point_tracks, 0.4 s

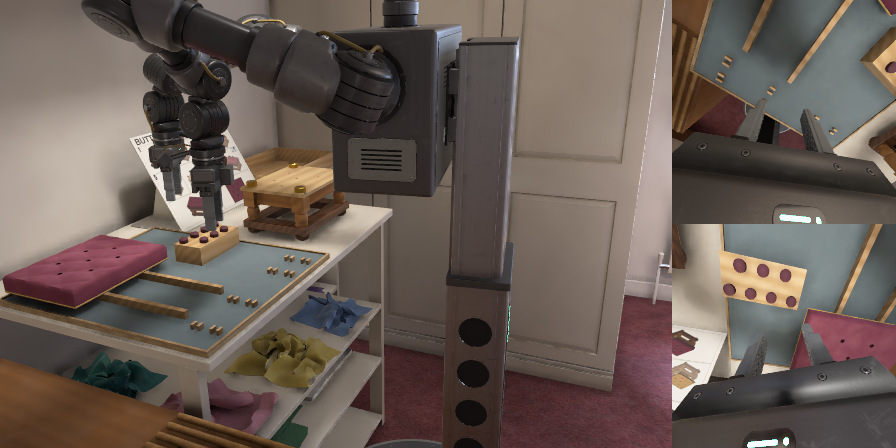R -391 -77 1454, 2 94 34, -2 34 -94, 49. L -249 -8 1233, 3 94 33, 5 -33 94, 49. Base. Camera 575, -3 -94 -33
0: (167.4, 142.4, 1.413)
1: (177.0, 187.3, 1.487)
2: (169.0, 195.6, 1.421)
10: (207.8, 161.8, 1.193)
11: (217.5, 213.6, 1.266)
12: (209.3, 224.7, 1.200)
base: (0.000, 0.000, 0.000)

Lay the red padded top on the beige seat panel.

0: (160.3, 156.6, 1.412)
1: (158.4, 197.3, 1.498)
2: (167.6, 211.4, 1.420)
10: (185.2, 168.9, 1.186)
11: (183.3, 218.6, 1.268)
12: (198.1, 233.3, 1.190)
